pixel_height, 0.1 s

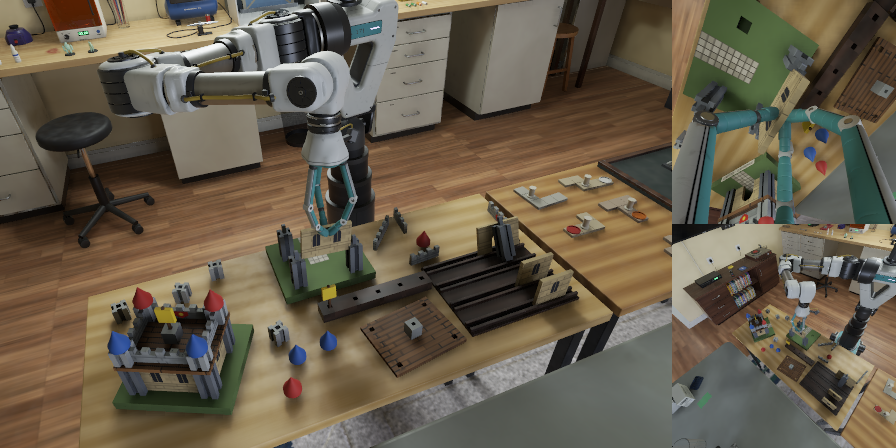R -39 572 721, -2 99 -15, 36 -13 -92, 3, tips 0 -13 199, 4 4 199, -4 4 199. Base. Camera 720, -2 61 79, 100 4 0

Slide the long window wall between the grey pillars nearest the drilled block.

R325231142501500496497t500511496i488492495m513491494 B500500500
